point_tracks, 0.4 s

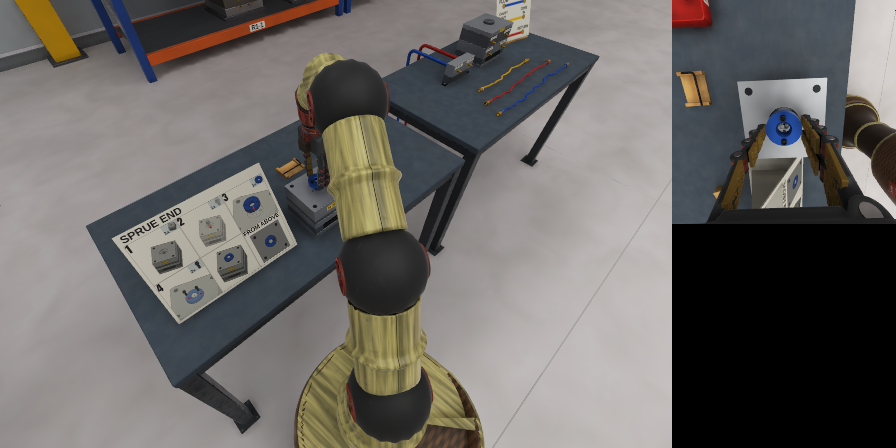R -62 -151 1040, 0 61 79, 67 59 -45, 56. Camera 909, 0 -62 -79
0: (313.8, 145.6, 0.945)
1: (308.1, 169.6, 1.057)
2: (323.5, 182.0, 1.023)

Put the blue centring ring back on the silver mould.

0: (313.8, 146.3, 0.947)
1: (308.9, 170.9, 1.057)
2: (322.6, 181.9, 1.026)
